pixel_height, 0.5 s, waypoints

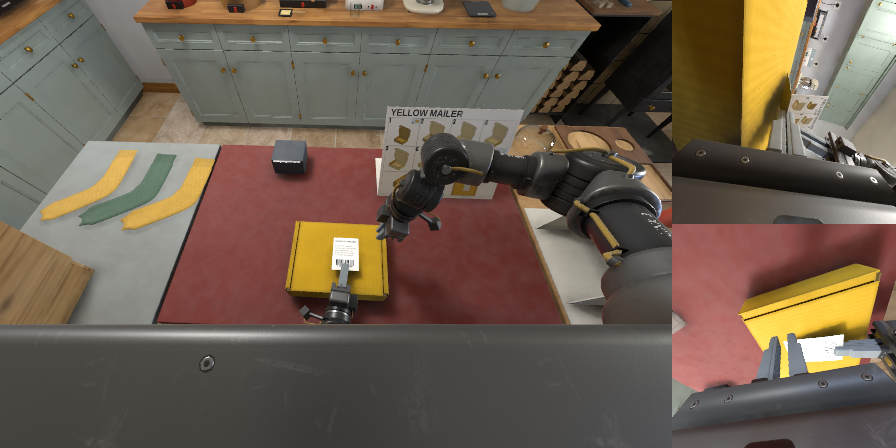R 126 618 326, -24 97 3, -13 0 -99, 11. L 25 666 239, 16 17 97, 2 -98 17, 0. Base. Head 0 60. Camera 754, 0 87 50, 100 0 0

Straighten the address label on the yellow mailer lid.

L344269084 B500500500 E500500
